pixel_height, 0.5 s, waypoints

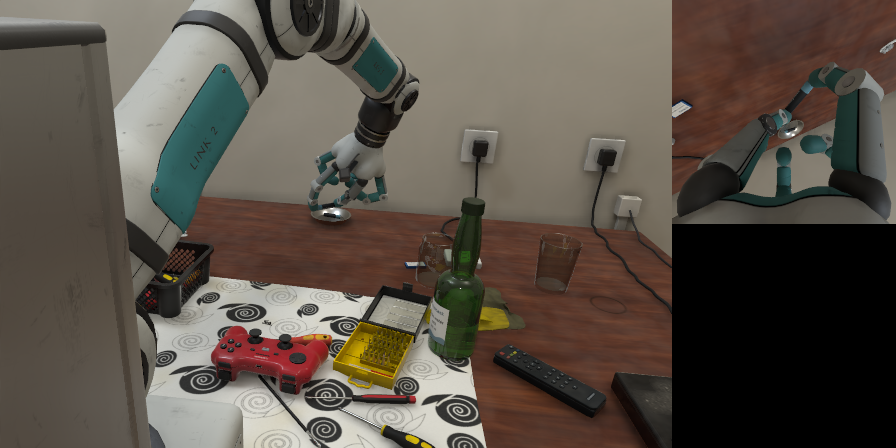R 22 332 938, -31 91 28, -26 -36 90, 21, tips 0 2 145, 54 -18 147, 16 22 108, -16 22 108, -26 -8 108. Camera 466, 2 38 93, 100 -5 0

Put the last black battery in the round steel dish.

R339191129508544504499t497498501i488504499m500500500r500500500l500500500
